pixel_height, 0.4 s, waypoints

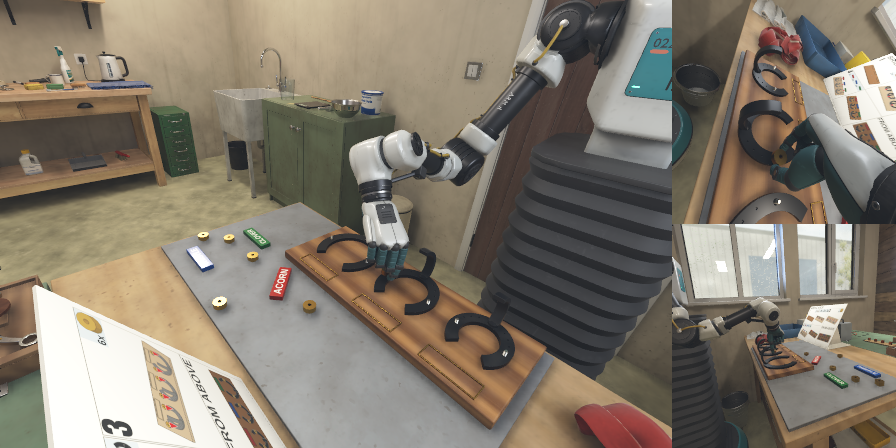R 122 393 511, 0 100 0, 28 0 -96, 13, tips 17 27 125, 15 65 126, 7 45 70, -10 41 61, -21 41 55. Base. Camera 447, 2 50 87, 100 -5 0

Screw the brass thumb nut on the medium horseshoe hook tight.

R386268054500500500493t483506500i516494500m500500499r500500499l500500500
